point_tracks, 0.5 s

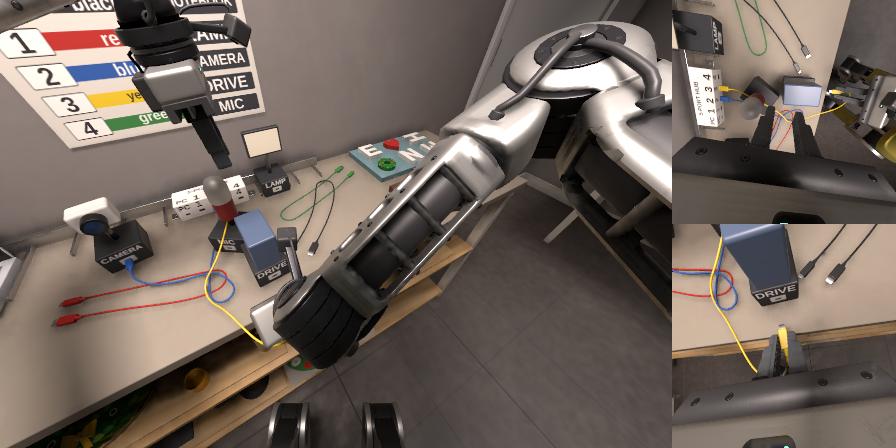R -82 128 388, -32 23 92, 83 -40 39, 11. L -176 -107 343, 8 66 75, 41 67 -63, 26. Base. Head 0 46. Camera 422, 0 -70 -72
0: (299.9, 304.7, 0.277)
1: (279.2, 301.9, 0.382)
2: (295.7, 292.4, 0.394)
10: (170.1, 58.6, 0.253)
11: (221.3, 160.6, 0.328)
12: (218.7, 146.5, 0.357)
base: (0.000, 0.000, 0.000)
head: (0.001, 0.801)

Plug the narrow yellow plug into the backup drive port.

0: (299.8, 304.6, 0.278)
1: (282.2, 300.1, 0.384)
2: (292.8, 294.1, 0.392)
10: (211.0, 137.1, 0.296)
11: (240.8, 214.6, 0.366)
12: (248.9, 196.6, 0.398)
head: (-0.002, 0.799)
